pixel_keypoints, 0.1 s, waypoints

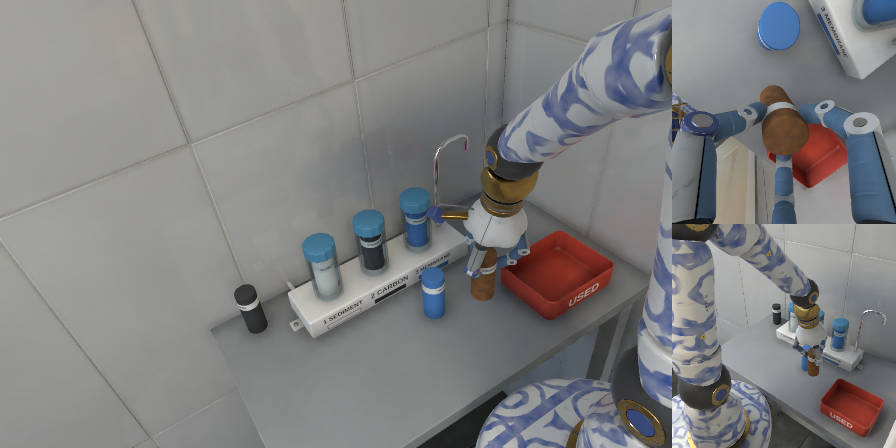R 248 61 846, 7 61 79, 60 -66 46, 34, tips 0 -26 146, 20 12 144, -21 12 145. Base. Camera 756, -15 -76 -63

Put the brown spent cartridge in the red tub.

R710447522689525527704505512t500514494i484490492m516490492 B500500500
